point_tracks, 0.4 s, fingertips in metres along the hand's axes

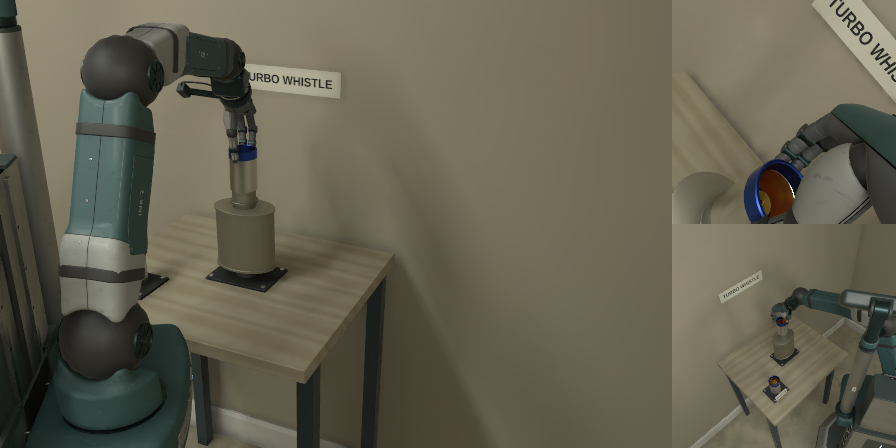R -199 -153 1361, -2 91 41, 20 -39 90, 51, tips 14 10 125, 21 75 125, 5 77 126. Base. Camera 1458, 2 -92 -40
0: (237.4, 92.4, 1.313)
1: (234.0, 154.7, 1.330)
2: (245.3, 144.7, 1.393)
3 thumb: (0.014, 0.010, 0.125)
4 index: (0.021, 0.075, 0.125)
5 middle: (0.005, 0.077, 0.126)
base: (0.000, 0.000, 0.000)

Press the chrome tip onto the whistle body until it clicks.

0: (237.9, 103.4, 1.322)
1: (235.9, 163.9, 1.346)
2: (244.6, 155.8, 1.395)
3 thumb: (0.020, 0.060, 0.108)
4 index: (0.020, 0.042, 0.114)
5 middle: (0.005, 0.057, 0.120)
